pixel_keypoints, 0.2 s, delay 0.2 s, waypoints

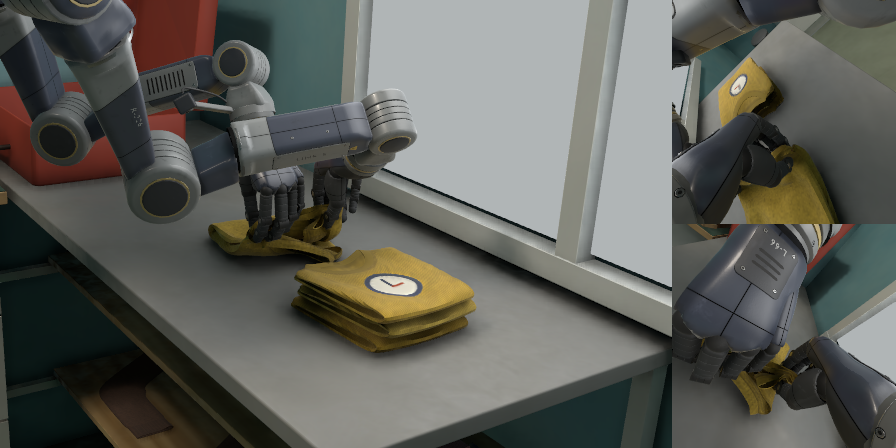R -12 -6 1446, -12 87 47, -36 -48 80, 0, tips 17 44 122, 21 59 125, 4 58 125, -12 54 122, -28 57 110. L -113 8 1397, -13 89 43, -55 -43 72, 3, tips 15 -42 122, 21 -59 125, 4 -61 125, -13 -56 122, -28 -58 109. Base. Camera 527, 5 -94 -33

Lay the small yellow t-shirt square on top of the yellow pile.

R500389500492501501488493498t500512495i499489497m500495498r500499500l500498500 L429398499418508498424516501t502489496i500508497m500504498r500501500l500501500 B500500500
